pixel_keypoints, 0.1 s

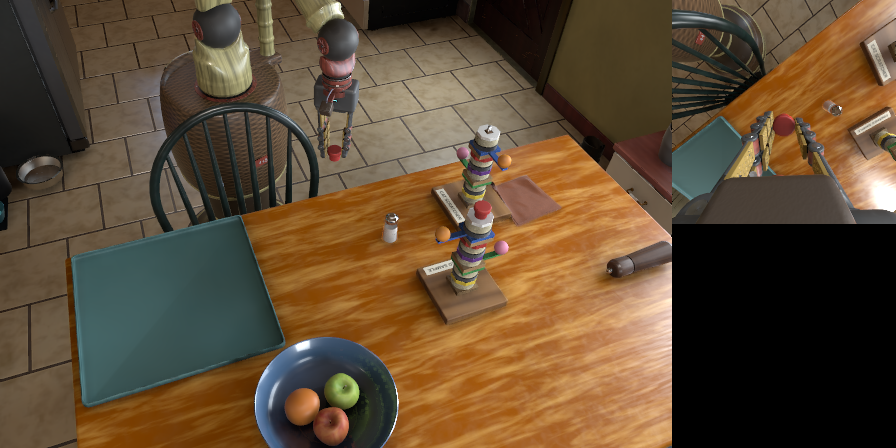R -3 -181 1372, -2 68 73, 97 18 -14, 33. Base. Camera 1130, 1 -68 -73

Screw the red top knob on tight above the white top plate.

R520307494514372492523372497
